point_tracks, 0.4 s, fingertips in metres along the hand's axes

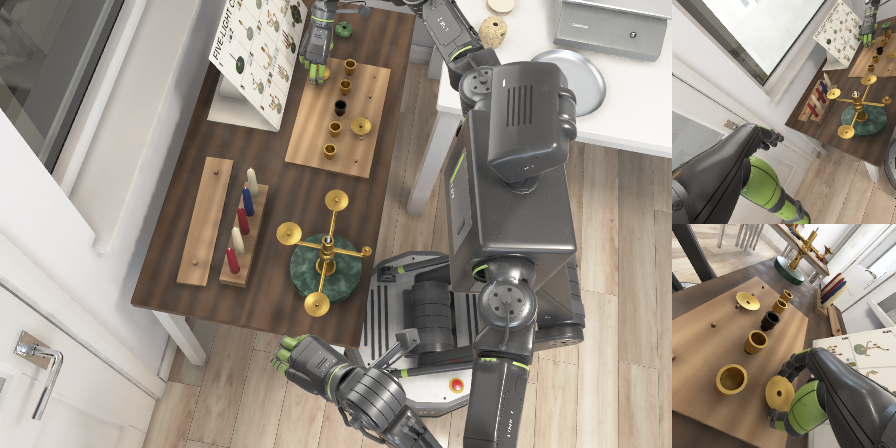R -42 -416 1743, -5 41 91, -25 88 -40, 46, tips 16 17 124, 24 77 125, 6 78 125, -10 40 63, -21 39 57. L -28 234 1043, -5 41 91, 76 61 -23, 96, tips 15 12 123, 21 -106 124, 4 -106 125, -13 -107 122, -28 -104 102. Base. Camera 1448, 5 -41 -91
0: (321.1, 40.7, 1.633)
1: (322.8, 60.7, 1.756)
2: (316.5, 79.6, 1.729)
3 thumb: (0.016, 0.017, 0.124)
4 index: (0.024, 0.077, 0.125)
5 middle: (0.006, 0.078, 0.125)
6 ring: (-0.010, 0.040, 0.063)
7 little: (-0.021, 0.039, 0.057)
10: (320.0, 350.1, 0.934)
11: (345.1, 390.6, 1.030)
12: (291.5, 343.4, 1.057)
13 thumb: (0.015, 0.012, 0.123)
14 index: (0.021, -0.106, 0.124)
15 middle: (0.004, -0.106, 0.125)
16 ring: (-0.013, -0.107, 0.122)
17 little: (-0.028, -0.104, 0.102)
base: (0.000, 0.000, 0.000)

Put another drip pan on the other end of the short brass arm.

0: (324.2, 38.6, 1.574)
1: (324.5, 61.6, 1.694)
2: (320.5, 76.8, 1.673)
3 thumb: (0.016, 0.037, 0.120)
4 index: (0.023, 0.067, 0.123)
5 middle: (0.006, 0.066, 0.122)
6 ring: (-0.010, 0.040, 0.059)
7 little: (-0.021, 0.041, 0.054)
10: (319.8, 350.0, 0.934)
11: (344.9, 390.4, 1.030)
12: (291.4, 343.2, 1.057)
